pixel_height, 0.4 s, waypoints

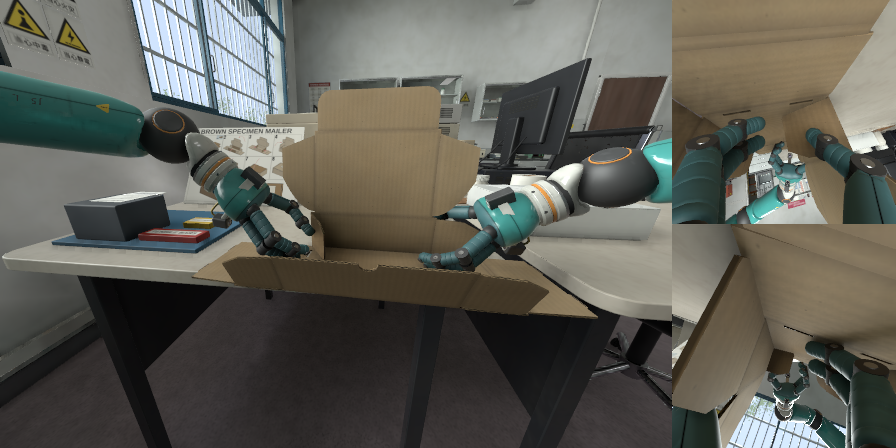R 151 150 347, -82 50 27, -8 38 -92, 58, tips 0 -42 145, 12 31 145, -12 35 146. L -58 142 347, 73 68 6, 15 -25 96, 44, tips 0 33 146, 12 -28 147, -12 -28 146. Base. Head 7 18. Camera 185, 0 31 95, 100 0 0

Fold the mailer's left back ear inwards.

R425248025501499499499t500503500i500505501m500500500 L326239042500500500499t500499500i500500500m500500500 B501500500 E500500
